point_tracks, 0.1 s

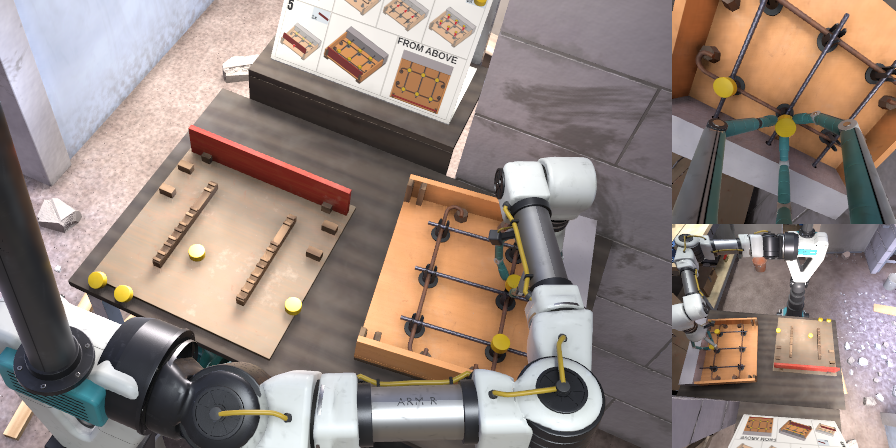R 323 107 1346, -6 57 82, 30 -77 56, 26, tips 0 -17 198, 18 10 199, -17 10 199. Base. Camera 1243, 6 -57 -82
0: (532.9, 246.0, 1.248)
1: (512.3, 293.1, 1.333)
2: (516.4, 272.2, 1.359)
3: (0.000, -0.017, 0.198)
4: (0.018, 0.010, 0.199)
5: (-0.017, 0.010, 0.199)
base: (0.000, 0.000, 0.000)

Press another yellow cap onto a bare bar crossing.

0: (532.1, 247.5, 1.250)
1: (512.2, 291.0, 1.340)
2: (515.1, 276.7, 1.357)
3: (0.000, -0.009, 0.196)
4: (0.004, 0.003, 0.194)
5: (-0.002, 0.005, 0.194)
